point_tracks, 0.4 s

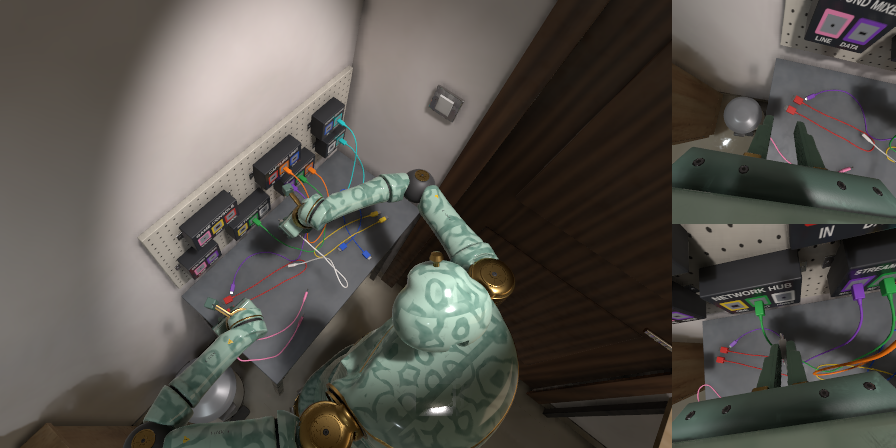R -150 -4 1175, -50 12 86, 57 -70 43, 9. L -297 251 1090, -46 8 88, 66 -64 40, 30. Base. Camera 2103, 11 -45 -89
0: (301.6, 216.0, 1.072)
1: (281.4, 225.0, 1.169)
2: (287.5, 218.2, 1.181)
10: (237.5, 320.3, 0.984)
11: (233.8, 307.7, 1.100)
12: (220.0, 321.0, 1.080)
base: (0.000, 0.000, 0.000)

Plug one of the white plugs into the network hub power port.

0: (292.0, 210.1, 1.091)
1: (274.2, 217.1, 1.192)
2: (278.8, 212.7, 1.200)
10: (237.4, 320.2, 0.984)
11: (233.8, 307.7, 1.100)
12: (219.9, 321.0, 1.080)
base: (0.000, 0.000, 0.001)
